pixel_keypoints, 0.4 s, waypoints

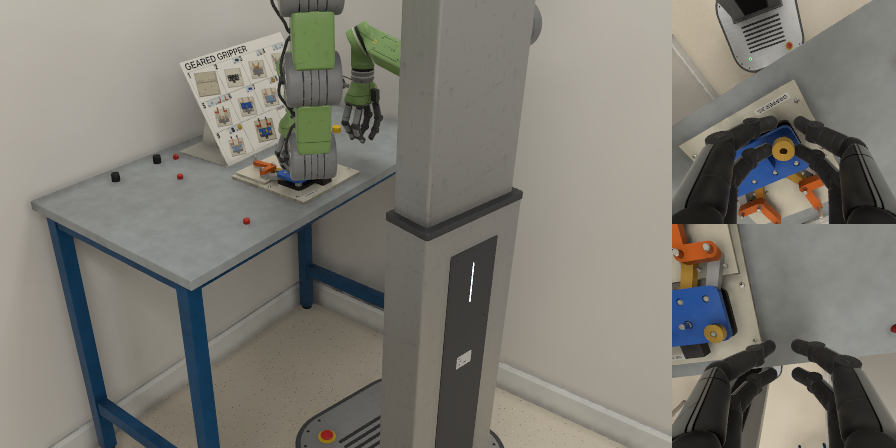R 69 -237 1861, 0 88 48, 70 -35 63, 16, tips 18 -16 147, 18 16 147, -18 17 147, -18 -16 147. L -89 -135 1727, 1 88 48, -93 18 -31, 16, tips 18 18 146, 18 -15 145, -18 -20 146, -18 20 146. Base. Camera 776, -1 -88 -48

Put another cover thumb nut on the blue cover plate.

R525301500519369499530362501t500500500i500500500m500500500r500500500 L462355503455425502471421503t500501500i500500501m500504499r500496499 B500500500
